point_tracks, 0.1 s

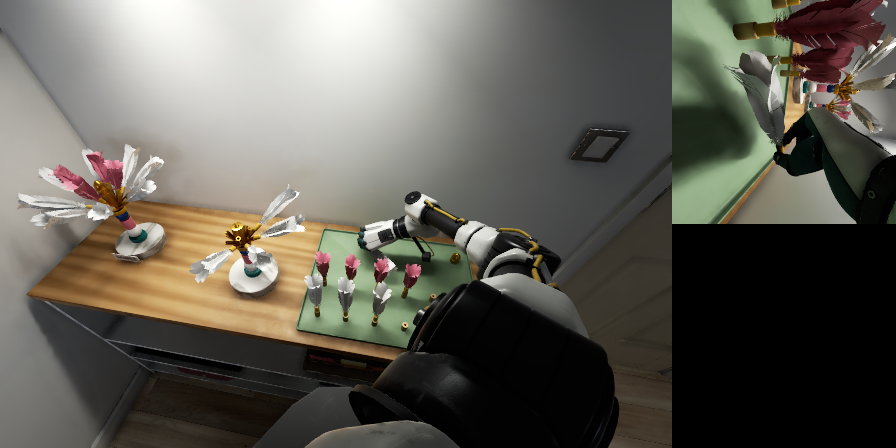R 89 54 910, -40 2 92, -84 39 -38, 0, tips 15 36 124, 16 57 126, 6 45 63, -10 42 56, -22 41 51. Base. Head -46 46. Camera 1552, 0 -69 -72
0: (382.6, 240.7, 0.800)
1: (364.7, 238.2, 0.914)
2: (359.7, 240.7, 0.907)
3: (0.015, 0.036, 0.124)
4: (0.016, 0.057, 0.126)
5: (0.006, 0.045, 0.063)
6: (-0.010, 0.042, 0.056)
7: (-0.022, 0.041, 0.051)
base: (0.000, 0.000, 0.000)
head: (-0.798, 0.801)

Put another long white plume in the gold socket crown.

0: (381.5, 239.3, 0.798)
1: (363.8, 237.2, 0.912)
2: (358.8, 239.7, 0.905)
3: (0.017, 0.047, 0.121)
4: (0.018, 0.045, 0.122)
7: (-0.021, 0.041, 0.051)
